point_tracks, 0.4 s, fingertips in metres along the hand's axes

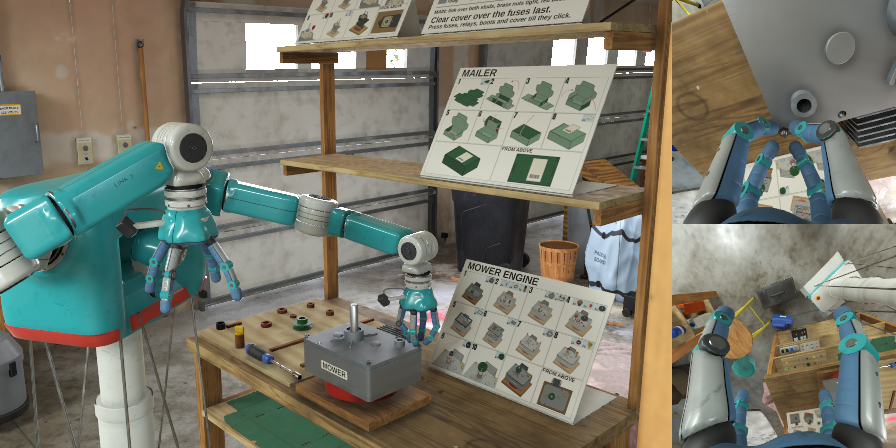R -214 98 1024, 2 98 22, 32 -21 92, 126, tips 0 -73 123, 72 0 123, 0 72 123, -72 0 123. L 188 262 1564, 3 98 21, -92 -6 38, 21, tips 0 17 123, 17 0 123, 0 -17 123, -17 0 123. Base. Camera 751, -2 -98 -21
0: (185.8, 209.6, 0.998)
1: (164.8, 304.1, 0.956)
2: (214.9, 274.6, 1.091)
3 thumb: (0.000, -0.073, 0.123)
4 index: (0.072, 0.000, 0.123)
5 middle: (0.000, 0.072, 0.123)
6 ring: (-0.072, 0.000, 0.123)
10: (417.2, 287.4, 1.538)
11: (408.7, 336.6, 1.572)
12: (426.0, 338.8, 1.556)
13 thumb: (0.000, 0.017, 0.123)
14 index: (0.017, 0.000, 0.123)
15 middle: (0.000, -0.017, 0.123)
16 ring: (-0.017, 0.000, 0.123)
base: (0.000, 0.000, 0.000)

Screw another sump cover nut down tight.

0: (185.8, 209.6, 0.998)
1: (164.8, 304.1, 0.957)
2: (214.9, 274.6, 1.092)
10: (417.2, 287.6, 1.540)
11: (410.2, 339.8, 1.556)
12: (424.7, 336.0, 1.575)
13 thumb: (0.000, 0.017, 0.124)
